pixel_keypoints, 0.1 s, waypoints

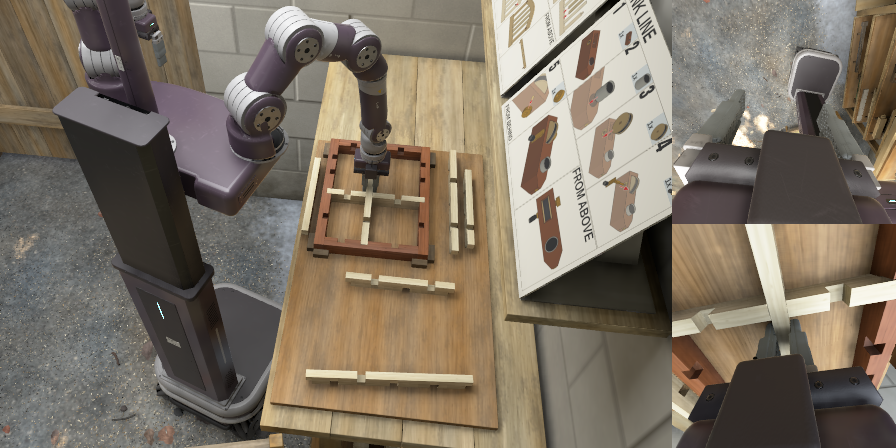R 95 -105 1693, -2 62 78, -99 -10 5, 17. L -515 -458 1634, -2 62 79, 90 35 -25, 94. Base. Camera 1302, 2 -62 -78

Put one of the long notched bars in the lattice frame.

R535398501536444501529443501 L300188500328255500293238500 B500500500
